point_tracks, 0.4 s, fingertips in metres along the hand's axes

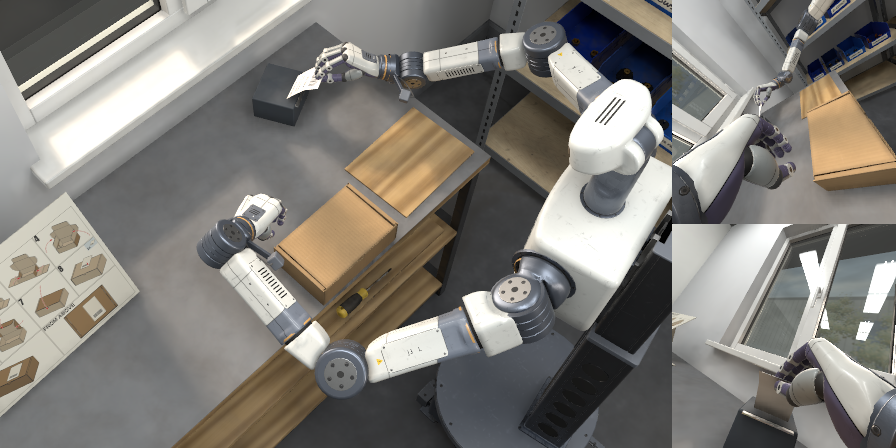R -34 -353 2023, -89 34 29, -44 -56 -70, 0, tips 15 41 124, 21 53 125, 4 53 125, -12 57 122, -27 51 109. L -129 6 1770, 11 27 96, -45 87 -19, 15, tips 15 -32 124, 21 -62 125, 4 -62 126, -13 -63 122, -28 -64 109. Base. Camera 2538, 1 -49 -87
0: (366.1, 55.3, 1.989)
1: (322.5, 78.2, 2.030)
2: (318.7, 72.4, 2.016)
3 thumb: (0.015, 0.041, 0.124)
4 index: (0.021, 0.053, 0.125)
5 middle: (0.004, 0.053, 0.125)
6 ring: (-0.012, 0.057, 0.122)
7 little: (-0.027, 0.051, 0.109)
10: (261.9, 209.1, 1.655)
11: (269.2, 232.9, 1.767)
12: (277.0, 218.4, 1.773)
13 thumb: (0.015, -0.032, 0.124)
14 index: (0.021, -0.062, 0.125)
15 middle: (0.004, -0.062, 0.126)
16 ring: (-0.013, -0.063, 0.122)
17 little: (-0.028, -0.064, 0.109)
base: (0.000, 0.000, 0.000)

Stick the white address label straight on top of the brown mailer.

0: (375.1, 75.8, 1.926)
1: (329.2, 96.2, 1.971)
2: (325.5, 90.2, 1.957)
3 thumb: (0.015, 0.046, 0.122)
4 index: (0.020, 0.050, 0.123)
5 middle: (0.004, 0.051, 0.124)
6 ring: (-0.012, 0.056, 0.122)
10: (262.2, 209.2, 1.655)
11: (269.5, 233.0, 1.766)
12: (277.2, 218.6, 1.773)
14 index: (0.021, -0.062, 0.126)
17 little: (-0.028, -0.065, 0.109)
